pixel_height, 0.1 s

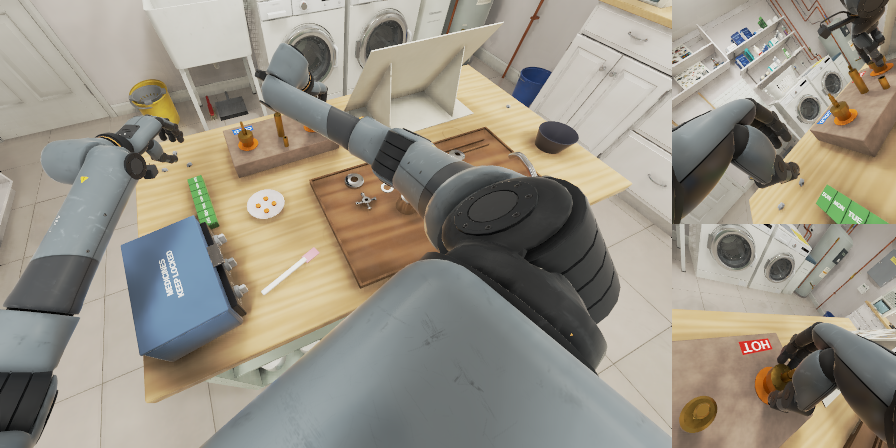R -74 501 722, 0 100 0, 44 -1 90, 40, tips 15 17 123, 26 74 124, 6 73 125, -13 41 58. L -388 441 510, 4 89 46, -8 47 -88, 32, tips 17 -23 124, 26 -71 125, 6 -71 124, -15 -71 121. Base. Head -40 57. Camera 589, 0 83 55, 100 0 0

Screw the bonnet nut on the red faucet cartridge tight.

R311115087499451500503t500499500i500502500m500501500r500500500 L173147148500500500501t500500500i500500500m500501500r500500500 B500500500
